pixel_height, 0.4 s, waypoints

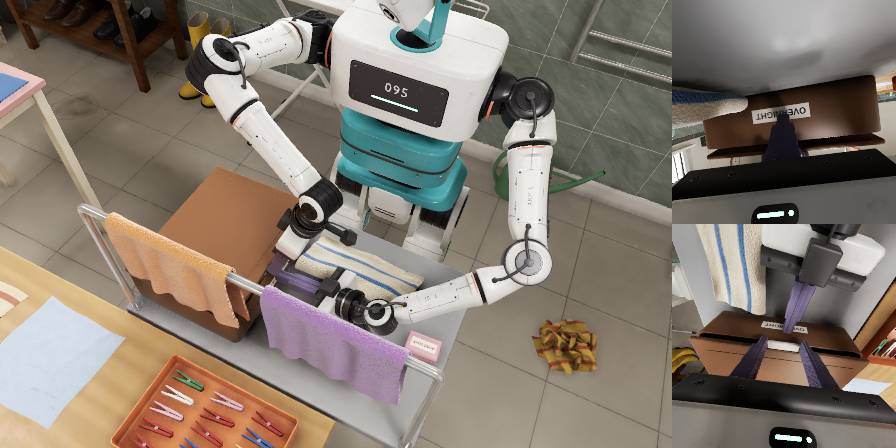R -82 938 622, -32 94 16, -45 0 -90, 60. L -86 1005 616, -82 26 51, -53 -1 -85, 0. Base. Camera 1066, 3 79 61, 100 -4 0

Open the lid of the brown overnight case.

R283256131500499499490 L279275058500500499500 B500500500
